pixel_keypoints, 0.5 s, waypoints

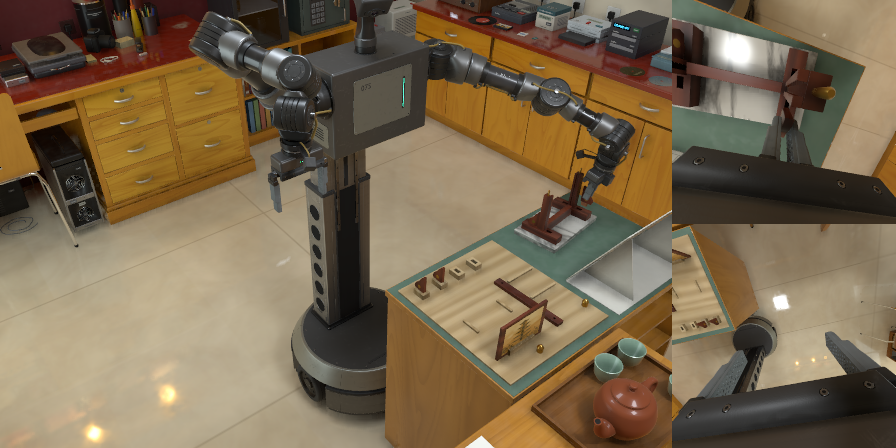R -81 -62 1420, 3 80 59, -82 36 -45, 110. L 868 -100 2142, -11 70 70, 75 -40 52, 9. Base. Camera 1332, -3 -81 -59

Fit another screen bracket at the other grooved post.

R460389500487443500440472500 L759417508747455506744458509 B500500500
